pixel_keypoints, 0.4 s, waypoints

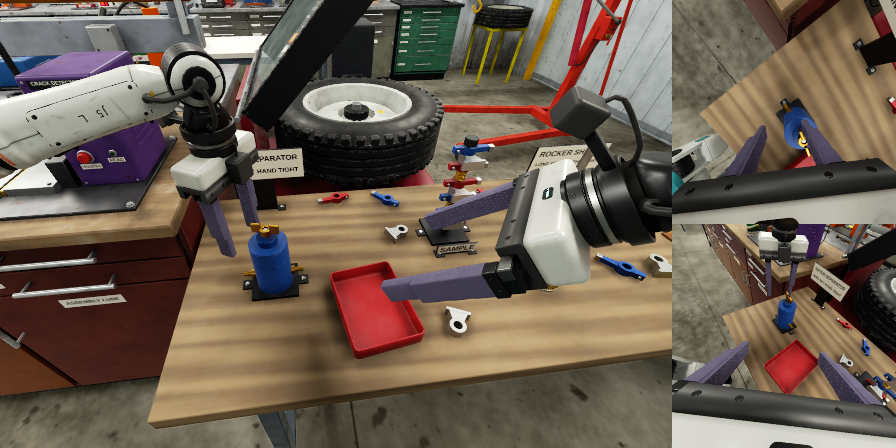R 102 33 375, -61 27 75, 53 -56 63, 128. L -167 18 528, 1 75 66, 34 -62 70, 65. Base. Head 15 41. Camera 527, 0 -75 -66

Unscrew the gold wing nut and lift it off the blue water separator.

R684501498 L414446439435512450417562446 B500500500 E499500
